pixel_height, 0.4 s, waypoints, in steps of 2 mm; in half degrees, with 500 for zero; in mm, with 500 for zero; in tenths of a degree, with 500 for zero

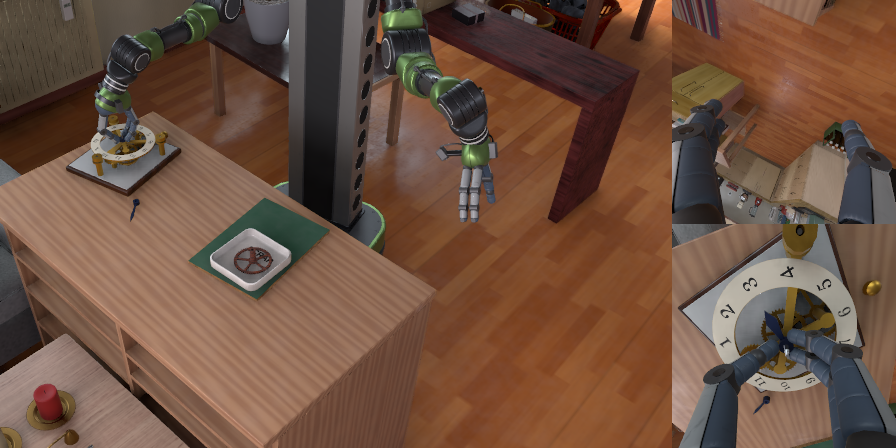R -517 1190 1644, 3 100 3, 80 -4 60, 9, tips 0 -14 145, 12 12 146, -12 12 146. L 348 1016 1204, 15 88 -45, 49 33 81, 126, tips 0 75 145, 12 -74 147, -12 -74 147. Base. Camera 2073, 3 67 74, 100 -4 0

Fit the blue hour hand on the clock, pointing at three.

R120135443500500500503t500499500i500502500m500501501 L479205528500500500500 B500500500
